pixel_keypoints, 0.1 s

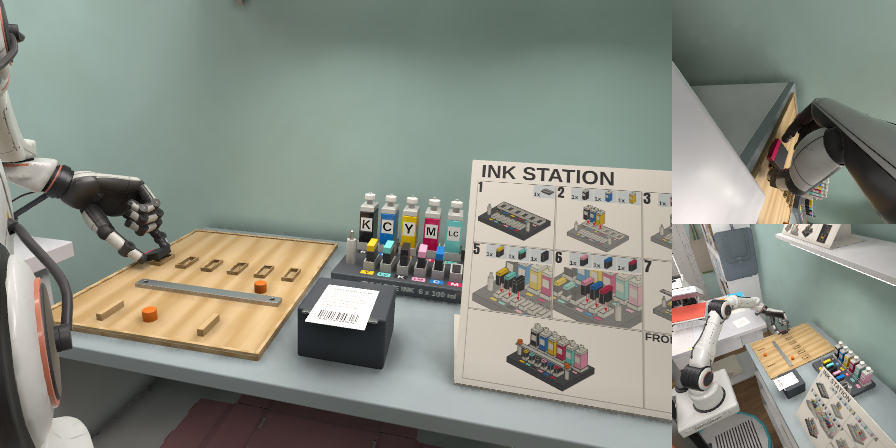R -384 51 908, 68 73 5, 21 -26 94, 37, tips 21 26 177, 21 106 178, 9 62 105, -14 57 94, -31 56 84. Base. Camera 347, 2 -96 -28

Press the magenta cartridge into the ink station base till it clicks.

R274473500307541503322530497t500500500i500500500m500500500r500500499l500500500 B500500500
